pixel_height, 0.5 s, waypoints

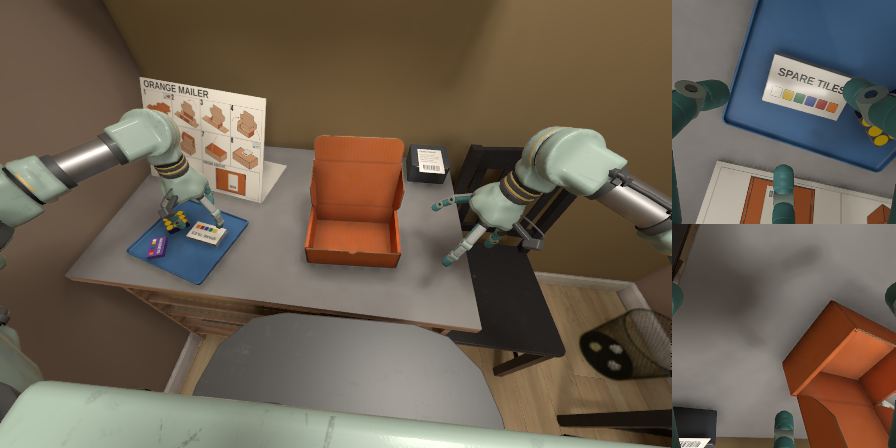R 272 474 334, -28 96 5, -96 -28 5, 142, tips 0 -82 147, 71 41 147, -71 41 146. L -337 512 424, 0 100 0, -87 0 -50, 88, tips 0 54 147, 44 -25 147, -45 -26 147. Base. Head 5 52. Camera 613, 0 79 61, 100 0 0

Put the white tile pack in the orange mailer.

R458235139t500500500i500500500m500500500 L204224061500475500496t500496500i499500500m501501500 B500500500 E501500
